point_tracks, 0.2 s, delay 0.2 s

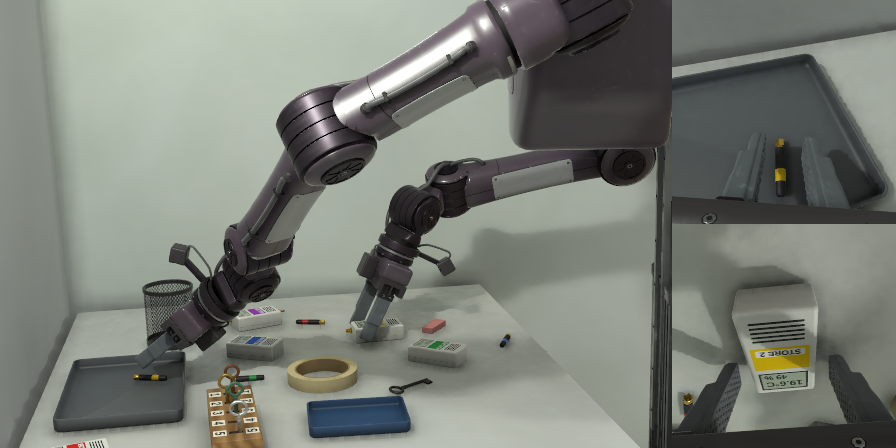R 44 166 1660, -40 91 10, 19 19 -96, 68. L -272 192 1496, -74 59 32, 25 -21 95, 28. Base. Camera 535, -4 -98 -21
0: (391.8, 258.3, 1.649)
1: (356.1, 317.5, 1.703)
2: (367.8, 332.9, 1.618)
10: (206.6, 307.4, 1.458)
11: (156.3, 348.2, 1.519)
12: (142.7, 358.9, 1.474)
base: (0.000, 0.000, 0.000)

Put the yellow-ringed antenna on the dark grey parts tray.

0: (388.2, 223.4, 1.634)
1: (352.3, 284.1, 1.689)
2: (363.8, 298.0, 1.604)
10: (214.7, 260.1, 1.439)
11: (163.2, 303.3, 1.500)
12: (149.7, 312.8, 1.455)
